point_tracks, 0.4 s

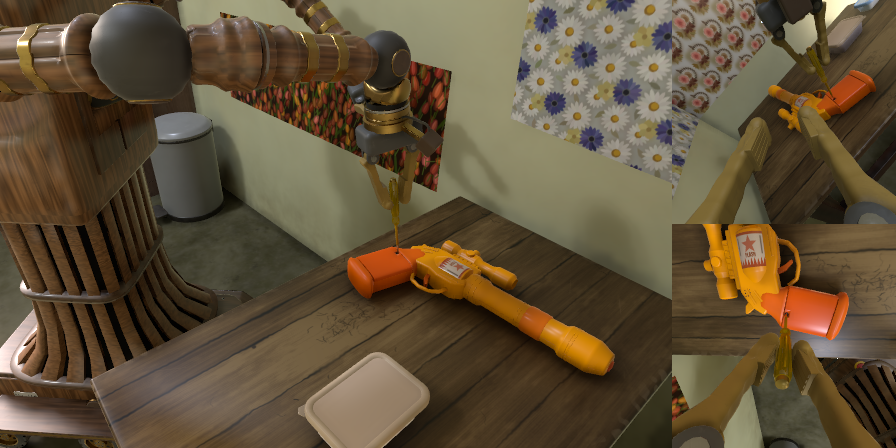R 90 -43 733, 14 82 55, -92 31 -23, 12. L 101 -189 854, 29 71 -63, -89 44 8, 28. Camera 521, -1 -83 -55
0: (387.1, 122.8, 0.666)
1: (402.1, 192.2, 0.736)
2: (383.7, 198.2, 0.729)
10: (368.4, 83.7, 0.930)
11: (378.9, 124.6, 0.856)
12: (402.8, 112.4, 0.852)

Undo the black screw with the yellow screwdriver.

0: (386.0, 124.0, 0.666)
1: (397.7, 194.4, 0.735)
2: (386.2, 198.2, 0.730)
10: (368.5, 83.8, 0.930)
11: (379.0, 124.8, 0.856)
12: (402.9, 112.6, 0.852)
